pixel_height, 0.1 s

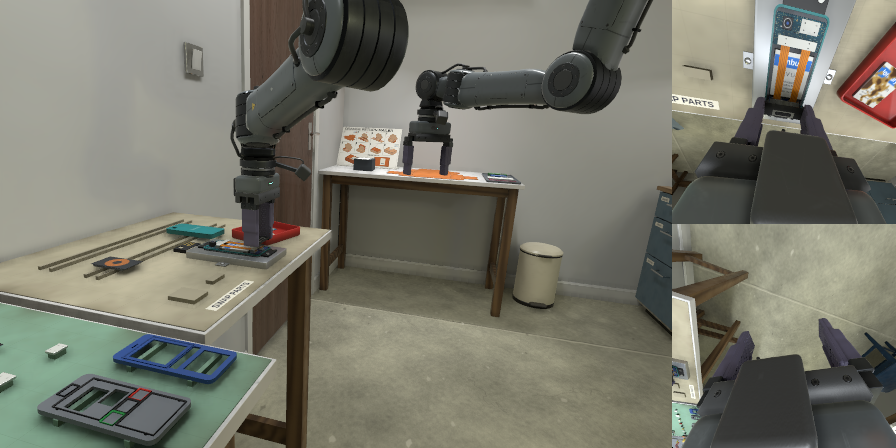R 238 103 1045, 0 100 0, 97 0 25, 94. L -145 219 766, 0 100 0, 27 0 96, 52. Base. Camera 268, 1 24 97, 100 -4 0

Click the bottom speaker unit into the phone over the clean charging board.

R425169165 L257237044500500500490 B500500500
